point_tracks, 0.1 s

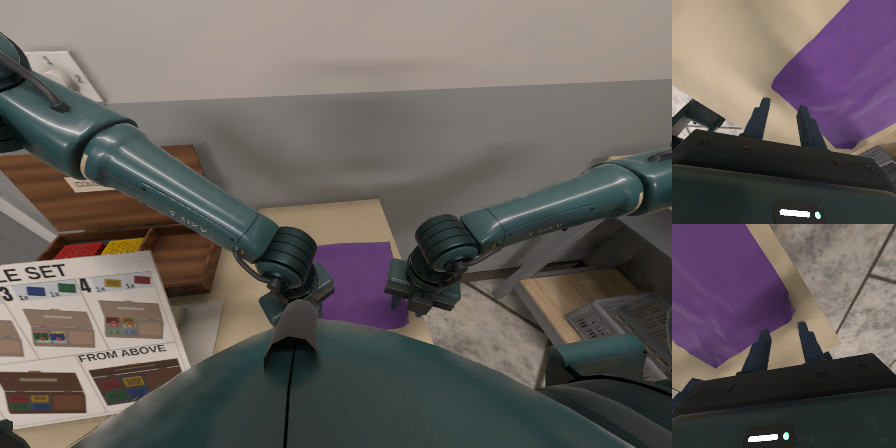R 143 167 452, -1 68 74, 95 23 -20, 38. L -60 180 435, 0 67 75, 79 -45 41, 38. Base. Head -8 48. Camera 526, 0 -67 -74
0: (423.6, 275.9, 0.363)
1: (391.3, 301.6, 0.457)
2: (420.6, 310.3, 0.446)
10: (295.8, 288.1, 0.345)
11: (316.3, 306.8, 0.447)
12: (290.8, 325.5, 0.423)
base: (0.000, 0.000, 0.000)
head: (-0.140, 0.836)

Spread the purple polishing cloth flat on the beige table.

0: (423.9, 277.8, 0.370)
1: (393.0, 303.0, 0.464)
2: (419.9, 311.0, 0.453)
10: (295.2, 290.4, 0.351)
11: (314.8, 308.9, 0.452)
12: (291.3, 326.2, 0.430)
head: (-0.139, 0.836)
